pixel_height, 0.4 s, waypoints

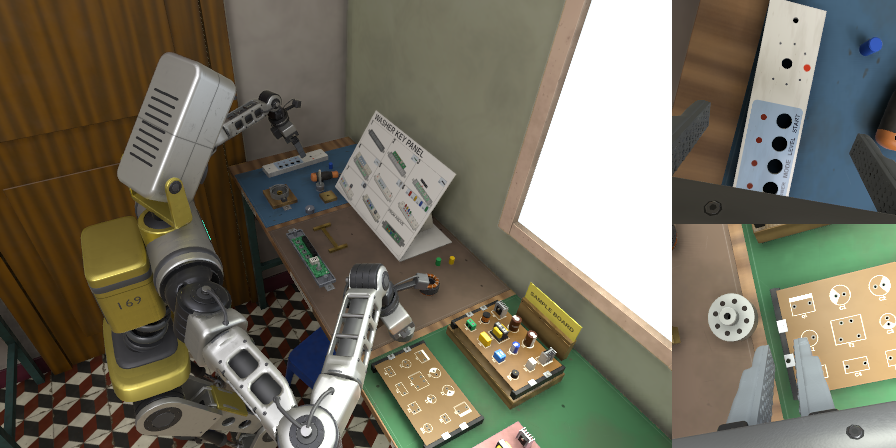R 142 798 612, 39 90 19, 44 0 -90, 17. L -145 852 1455, 33 93 18, 49 -1 -87, 110. Base. Camera 932, 0 64 77, 100 0 0

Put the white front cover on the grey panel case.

L294146080500499501500 B500500500
